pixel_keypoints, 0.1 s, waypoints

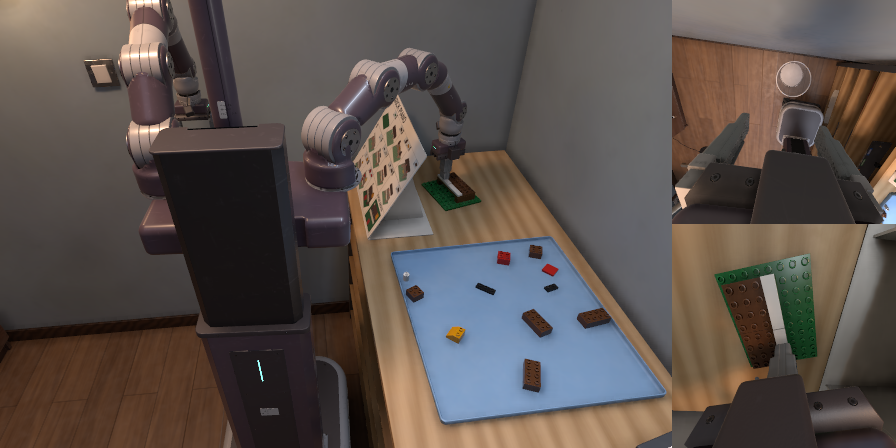R 350 -160 1530, 3 79 62, -94 23 -25, 0. L -427 -266 1484, 4 79 61, 100 -4 0, 94. Base. Camera 886, -4 -79 -62

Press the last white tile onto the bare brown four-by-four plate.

R610378503610427503604428503 L355318500382371500345373500 B501500500
